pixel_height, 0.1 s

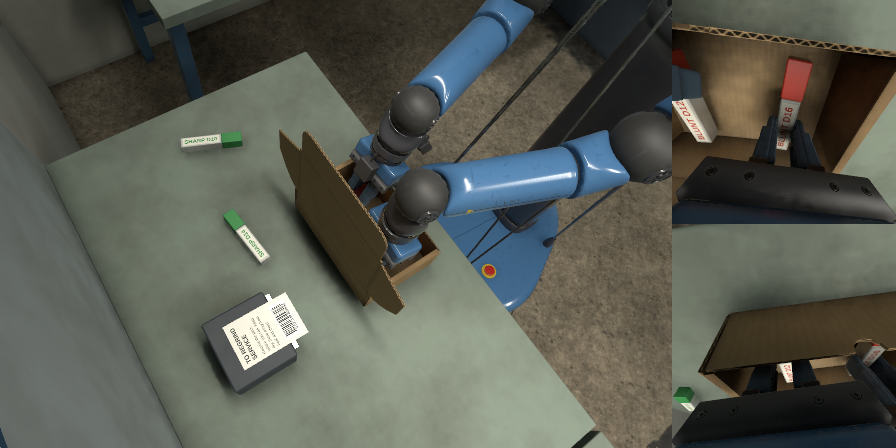R 110 795 401, -30 93 -23, 61 0 -80, 23. L 136 792 275, -15 98 -8, 49 0 -87, 22. Base. Camera 828, 8 92 39, 100 -9 0

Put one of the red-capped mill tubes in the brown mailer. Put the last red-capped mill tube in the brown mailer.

R356197024500500500517 L372258031500499500519 B500500500
